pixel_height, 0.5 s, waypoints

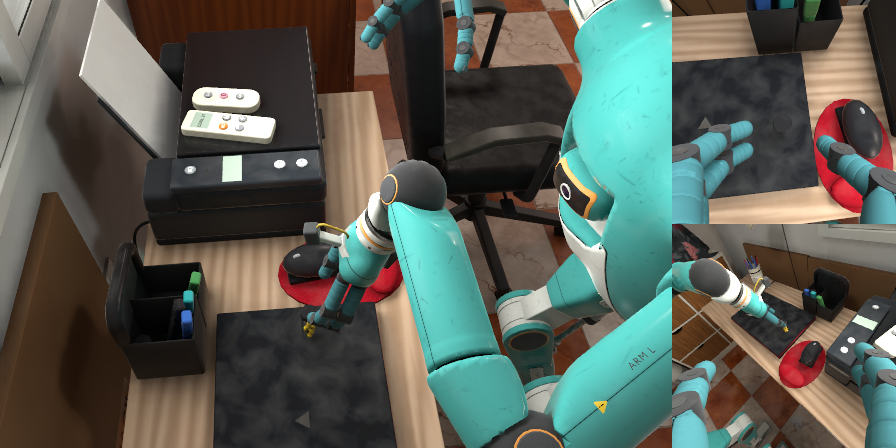R 107 528 750, -41 62 -66, -76 17 63, 126, tips 0 -75 146, 12 74 147, -12 74 147. L -15 747 498, -43 90 3, 5 0 100, 60, tips 0 40 145, 12 -37 147, -12 -37 147. Camera 883, 0 77 64, 100 0 0

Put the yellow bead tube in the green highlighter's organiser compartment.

L323295131500501500499t500499500i500501500m500501500
